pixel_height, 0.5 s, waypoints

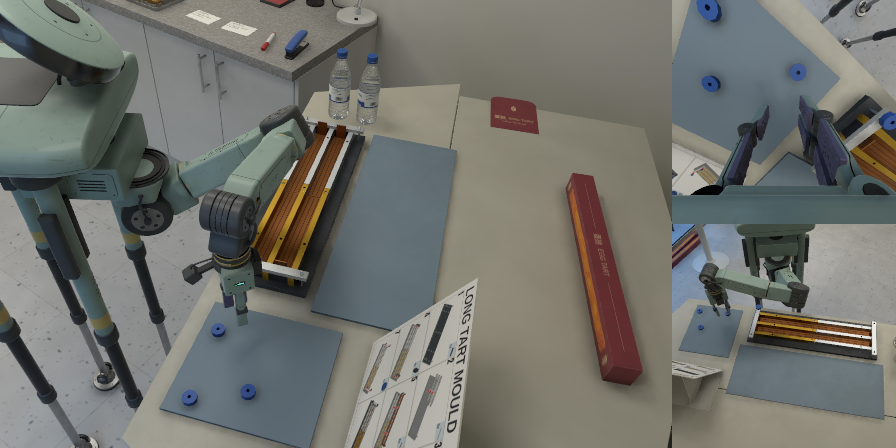R -140 831 621, 0 100 1, -38 -1 93, 38. Base. Camera 933, 4 69 72, 100 -5 0

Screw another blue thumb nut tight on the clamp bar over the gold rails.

R242345101499405499500 B500501500
